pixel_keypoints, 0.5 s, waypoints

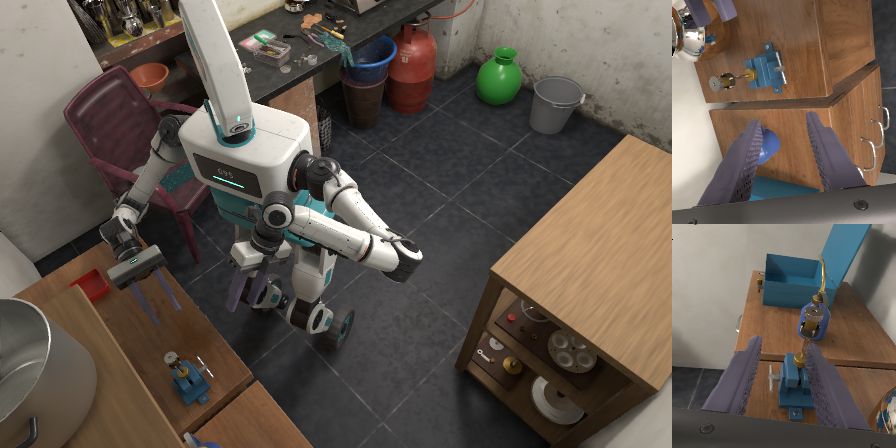R -414 219 1133, 58 78 -23, -80 50 -34, 46. L -214 177 1056, -38 80 47, 68 -11 73, 47. Base. Camera 2040, -5 -62 -79

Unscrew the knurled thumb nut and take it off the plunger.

R305612504339660492313682493 L373596495380659479354643528 B500500500
